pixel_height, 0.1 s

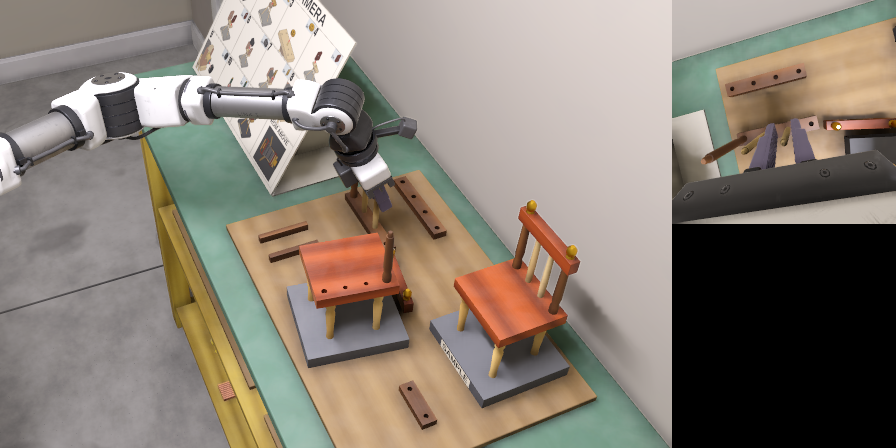R 91 930 1016, 33 93 14, 39 0 -92, 20. Base. Camera 1020, 1 70 72, 100 -2 0

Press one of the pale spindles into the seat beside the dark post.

R380203076500500500500
